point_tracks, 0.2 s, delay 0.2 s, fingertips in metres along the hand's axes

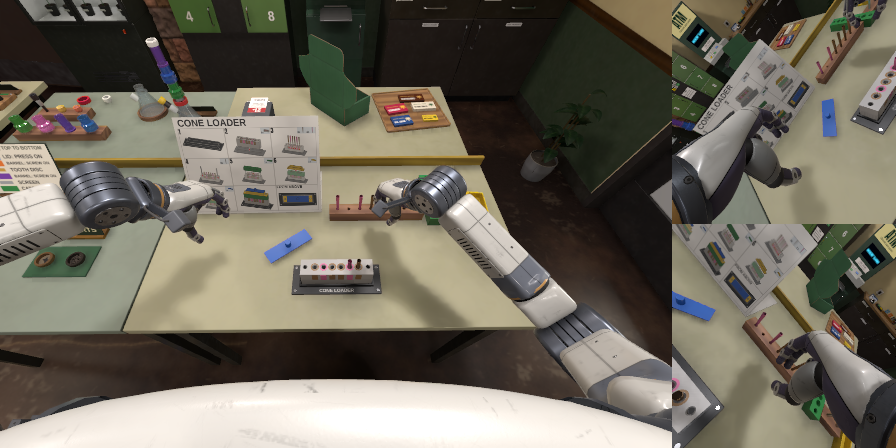R 126 -23 706, -1 56 83, -35 -78 52, 26, tips 15 27 124, 24 68 126, 6 68 125, -10 41 66, -21 39 60. L -267 0 598, 0 57 82, -41 74 -52, 59, tips 15 -9 124, 24 -84 126, 6 -84 125, -10 -40 66, -22 -39 60. Base. Head 0 55. Camera 706, 0 -57 -82
0: (394.0, 181.0, 0.607)
1: (389.3, 220.9, 0.694)
2: (381.1, 207.0, 0.718)
3 thumb: (0.015, 0.027, 0.124)
4 index: (0.024, 0.068, 0.126)
5 middle: (0.006, 0.068, 0.125)
6 ring: (-0.010, 0.041, 0.066)
7 little: (-0.021, 0.039, 0.060)
10: (185.3, 184.4, 0.500)
11: (197.2, 237.5, 0.577)
12: (221.4, 209.7, 0.619)
13 thumb: (0.015, -0.009, 0.124)
14 index: (0.024, -0.084, 0.126)
15 middle: (0.006, -0.084, 0.125)
16 ring: (-0.010, -0.040, 0.066)
17 little: (-0.022, -0.039, 0.060)
base: (0.000, 0.000, 0.000)
head: (0.002, 0.961)

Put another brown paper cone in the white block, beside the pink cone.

0: (415.4, 160.1, 0.663)
1: (409.0, 199.5, 0.750)
2: (400.7, 187.2, 0.774)
3 thumb: (0.015, 0.026, 0.124)
5 middle: (0.006, 0.069, 0.125)
7 little: (-0.021, 0.039, 0.059)
10: (185.3, 184.4, 0.500)
11: (197.2, 237.6, 0.577)
12: (221.4, 209.6, 0.619)
17 little: (-0.021, -0.039, 0.060)
head: (0.001, 0.960)
